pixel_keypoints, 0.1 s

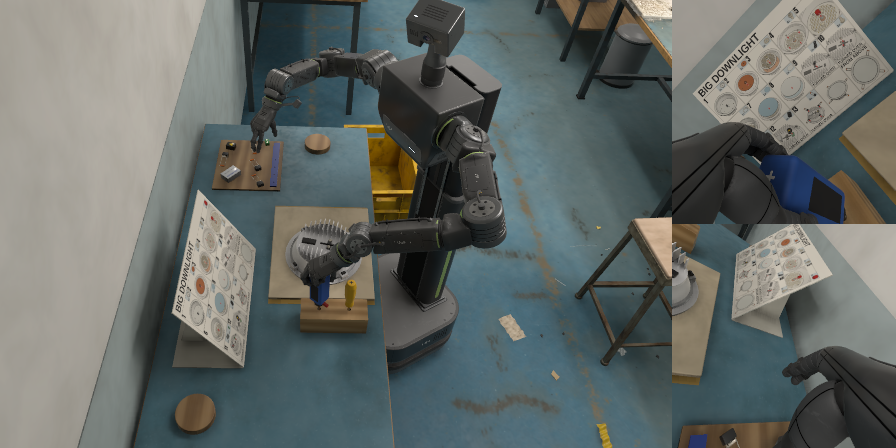R -233 -273 1896, -5 68 73, -56 59 -58, 81, tips 13 -10 103, 20 89 104, 5 89 105, -8 34 55, -18 33 50. L -43 150 1522, -5 68 73, 100 -2 9, 46, tips 16 -8 105, 20 -67 105, 5 -67 105, -8 -35 50, -18 -33 47. Base. Camera 1410, 5 -68 -74

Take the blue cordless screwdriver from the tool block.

R428332500t500500500i500500500m499500500r500500500l500500499 L484542504492585503474586504t498475496i499509499m500508499r500501501l500499499 B500500500
